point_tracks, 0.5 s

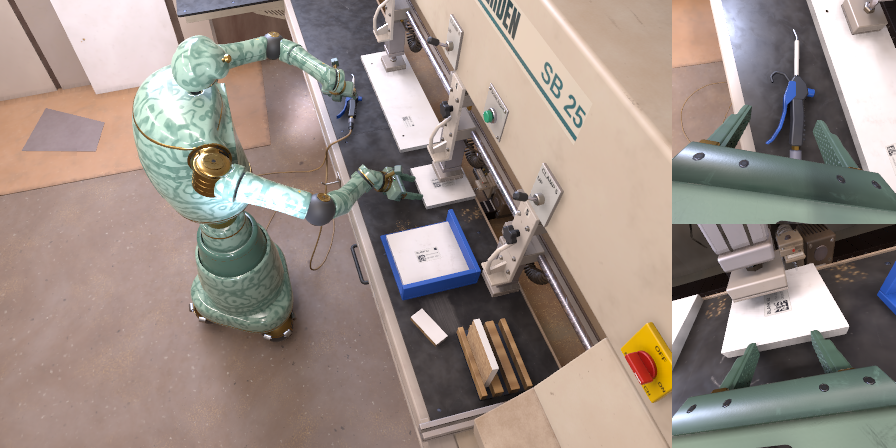R 273 -125 1861, 86 11 50, 23 79 -57, 72. L 23 -487 2036, 16 1 99, 98 15 -16, 85. Base. Camera 2379, -4 -58 -82
0: (385.9, 181.7, 1.801)
1: (410.0, 176.9, 1.887)
2: (418.4, 196.9, 1.835)
10: (336.2, 85.6, 1.917)
11: (354.9, 95.4, 2.027)
12: (327.5, 92.2, 2.044)
base: (0.000, 0.000, 0.000)

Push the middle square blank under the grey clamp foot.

0: (379.6, 179.5, 1.784)
1: (406.0, 178.9, 1.858)
2: (410.7, 190.3, 1.829)
10: (336.4, 85.7, 1.917)
11: (355.1, 95.5, 2.028)
12: (327.7, 92.3, 2.044)
